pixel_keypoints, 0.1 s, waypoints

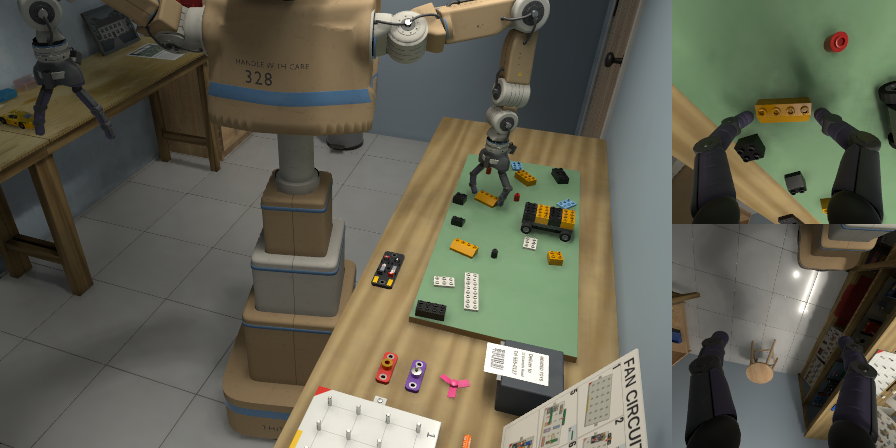R -524 -187 1132, 0 82 57, 99 7 -10, 126, tips 0 -74 146, 0 74 147. L 434 -83 1616, -1 82 57, 65 43 -62, 72, tips 0 44 146, 0 -44 147. Base. Camera 892, 0 -82 -57

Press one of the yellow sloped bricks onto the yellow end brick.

R223273500206357500274362500 L656402502662466504638448501i500500500 B500500500
